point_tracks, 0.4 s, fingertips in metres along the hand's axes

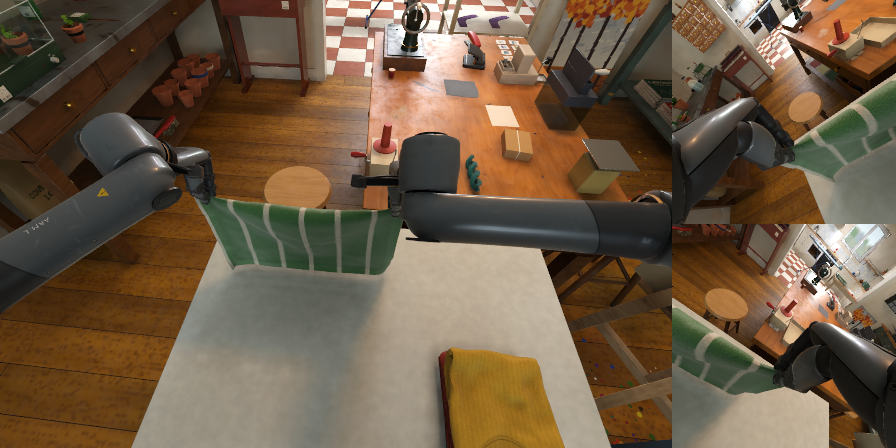R 117 -36 614, 2 63 78, 12 -77 62, 1, tips 17 36 125, 24 52 125, 6 54 125, -13 48 121. L -264 -64 638, 0 62 78, -9 78 -62, 1, tips 16 -34 125, 24 -52 125, 6 -52 125, -13 -47 121. Base. Head 0 52. Camera 1493, 0 -62 -79
0: (404.2, 156.3, 0.521)
1: (394.6, 208.6, 0.608)
2: (394.6, 200.8, 0.621)
3 thumb: (0.017, 0.036, 0.125)
4 index: (0.024, 0.052, 0.125)
5 middle: (0.006, 0.054, 0.125)
6 ring: (-0.013, 0.048, 0.121)
10: (183.8, 143.6, 0.544)
11: (204.2, 195.5, 0.632)
12: (207.9, 188.1, 0.645)
13 thumb: (0.016, -0.034, 0.125)
14 index: (0.024, -0.052, 0.125)
15 middle: (0.006, -0.052, 0.125)
16 ring: (-0.013, -0.047, 0.121)
base: (0.000, 0.000, 0.000)
head: (-0.001, 0.906)

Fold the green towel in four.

0: (405.0, 154.9, 0.519)
1: (395.3, 207.5, 0.606)
2: (395.4, 200.0, 0.618)
3 thumb: (0.019, 0.058, 0.117)
4 index: (0.023, 0.039, 0.120)
5 middle: (0.006, 0.047, 0.122)
10: (183.4, 142.5, 0.542)
11: (204.0, 194.5, 0.630)
12: (207.5, 187.5, 0.643)
13 thumb: (0.019, -0.057, 0.117)
14 index: (0.023, -0.039, 0.120)
15 middle: (0.006, -0.046, 0.122)
head: (0.001, 0.906)
